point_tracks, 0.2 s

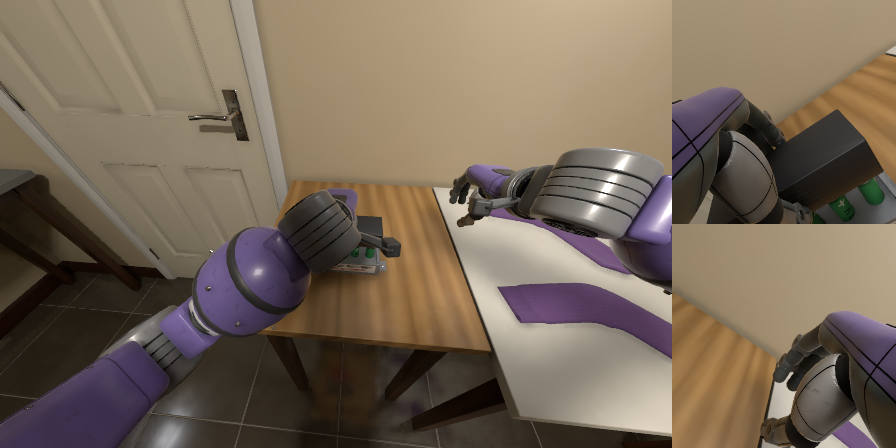R 243 -28 436, 3 48 88, 10 -87 47, 36, tips 15 22 125, 23 72 125, 6 72 125, -10 40 66. L 21 8 462, 7 47 88, -10 88 -46, 51, tips 15 -12 124, 21 -78 126, 4 -78 125, -13 -79 121. Camera 451, 0 -72 -70
0: (497.0, 165.2, 0.331)
1: (462.1, 221.1, 0.423)
2: (457.5, 196.9, 0.449)
3: (0.015, 0.022, 0.125)
4: (0.023, 0.072, 0.125)
5: (0.006, 0.072, 0.125)
6: (-0.010, 0.040, 0.066)
10: (343.4, 192.7, 0.356)
11: (343.8, 242.8, 0.445)
12: (346.7, 212.2, 0.478)
13: (0.015, -0.012, 0.124)
14: (0.021, -0.078, 0.126)
15: (0.004, -0.078, 0.125)
16: (-0.013, -0.079, 0.121)

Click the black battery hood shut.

0: (503.2, 164.4, 0.328)
1: (466.8, 220.6, 0.421)
2: (462.2, 196.5, 0.447)
10: (347.2, 207.1, 0.375)
11: (347.2, 249.3, 0.467)
12: (348.9, 225.7, 0.493)
13: (0.016, -0.045, 0.116)
14: (0.020, -0.061, 0.123)
15: (0.004, -0.068, 0.122)
16: (-0.012, -0.075, 0.121)
